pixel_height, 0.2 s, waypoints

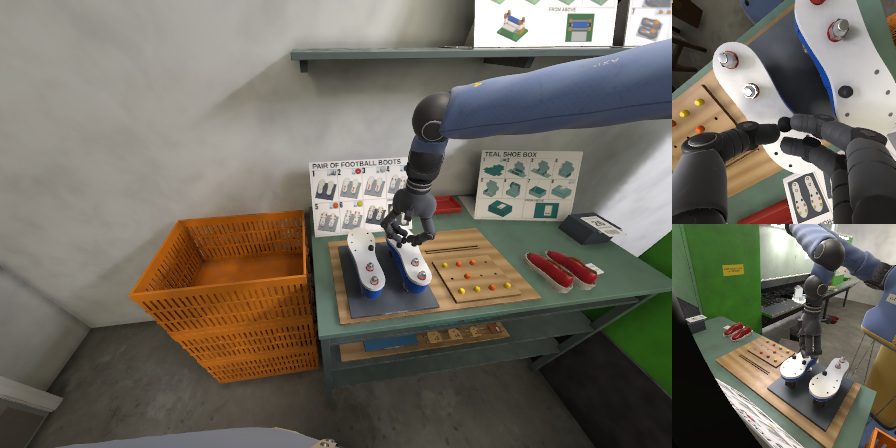R 208 473 499, 0 100 0, -87 0 49, 5, tips 0 -16 159, 15 16 161, -15 7 158. Base. Camera 639, 0 64 77, 100 0 0

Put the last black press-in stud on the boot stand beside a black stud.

R386238167500500501495t500504497i500493497m500500500
